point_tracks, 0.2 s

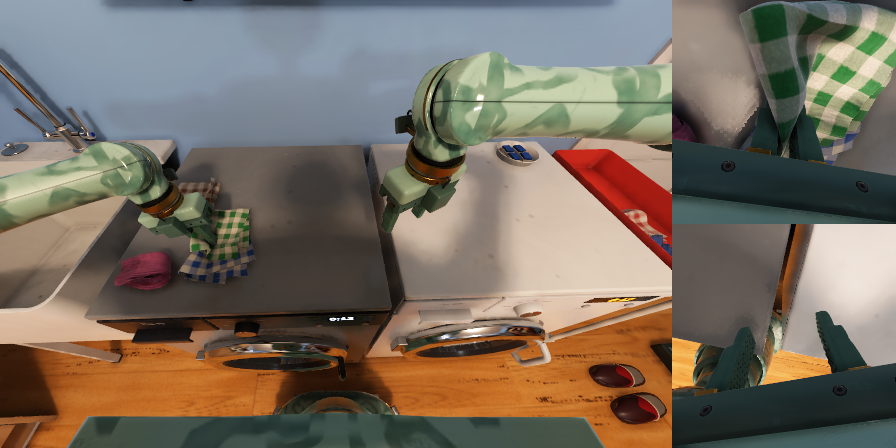R 122 -12 406, -3 54 84, 88 -39 28, 59. L -294 37 515, 17 60 78, 98 -21 -6, 11. Base. Head 0 52. Camera 1297, 0 -62 -78
0: (426.9, 167.0, 0.305)
1: (384.6, 225.1, 0.395)
2: (419.1, 208.5, 0.417)
10: (167.2, 204.5, 0.421)
11: (213.2, 237.6, 0.514)
12: (200.6, 240.3, 0.516)
base: (0.000, 0.000, 0.000)
head: (0.001, 0.902)

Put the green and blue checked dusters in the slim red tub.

0: (426.6, 166.7, 0.306)
1: (384.4, 224.9, 0.396)
2: (418.9, 208.4, 0.418)
10: (169.7, 205.9, 0.425)
11: (213.9, 238.8, 0.518)
12: (203.5, 241.0, 0.520)
head: (0.004, 0.902)
